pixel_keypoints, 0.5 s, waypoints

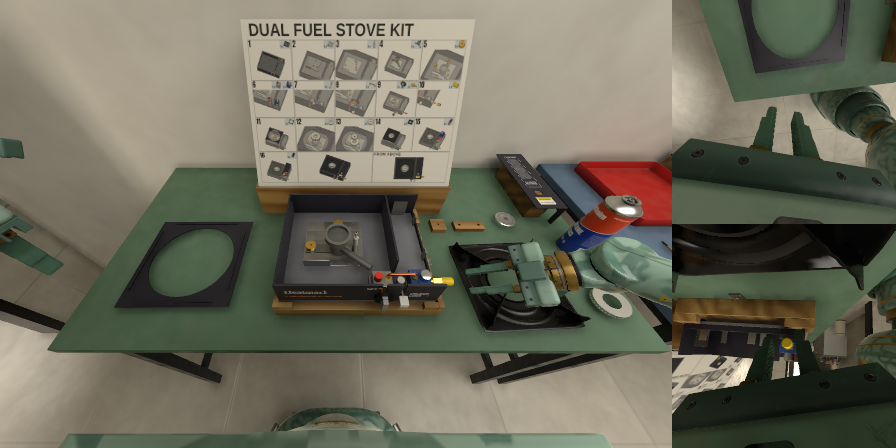R 291 120 499, -80 25 54, 1 91 -42, 27. L -423 54 341, 0 65 76, 94 26 -23, 21. Base. Head 0 50. Camera 546, 0 -64 -76

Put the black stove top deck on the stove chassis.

R741517407660550410676581430 L276522843339606726305556797 B500500500
